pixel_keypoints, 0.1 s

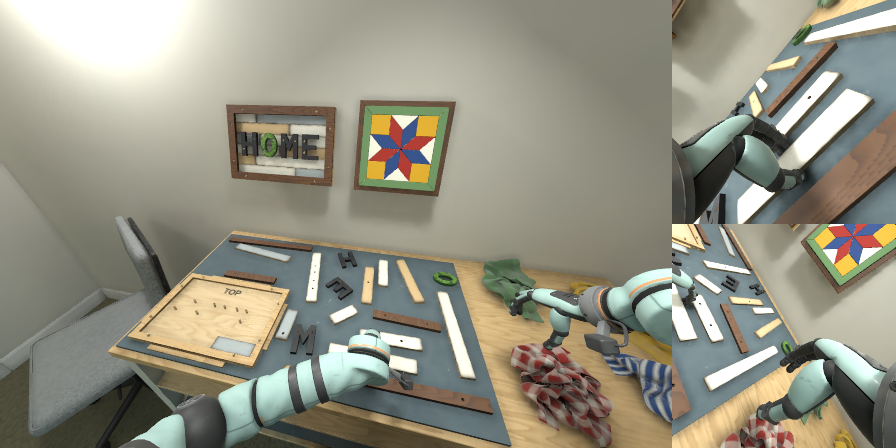R 376 197 440, 1 84 54, -17 -53 83, 58, tips 13 4 105, 18 75 106, 3 75 105. L 90 338 585, 0 83 56, -20 55 -81, 30, tips 13 -17 104, 18 -59 105, 3 -60 105. Base. Head 0 27. Camera 622, 0 -84 -54

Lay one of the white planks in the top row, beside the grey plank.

R726585500713682495676624505t500500500i500500500m500500500 L539649485534701497535681477t502486497i500509498m500505499 B500500500 E500500
